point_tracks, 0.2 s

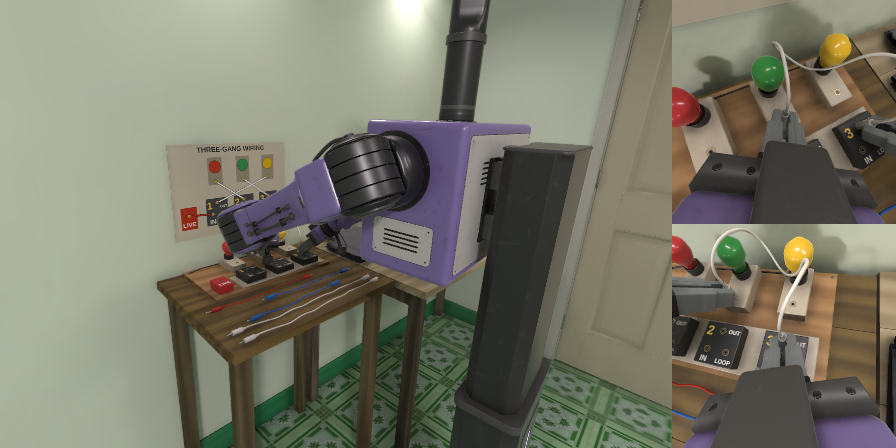R -113 86 1238, -67 55 50, 44 -25 86, 10. L -242 90 1204, -14 47 87, 99 -2 17, 10. Base. Camera 498, 3 -96 -29
0: (325.2, 228.9, 1.178)
1: (300.3, 249.0, 1.225)
2: (304.7, 246.4, 1.251)
10: (261.9, 234.2, 1.099)
11: (267.8, 249.6, 1.206)
12: (258.9, 249.9, 1.201)
base: (0.000, 0.000, 0.000)

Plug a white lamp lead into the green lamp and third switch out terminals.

0: (324.8, 228.9, 1.182)
1: (298.9, 249.6, 1.222)
2: (305.5, 245.7, 1.261)
10: (261.6, 234.5, 1.102)
11: (269.7, 249.8, 1.211)
12: (256.2, 250.3, 1.203)
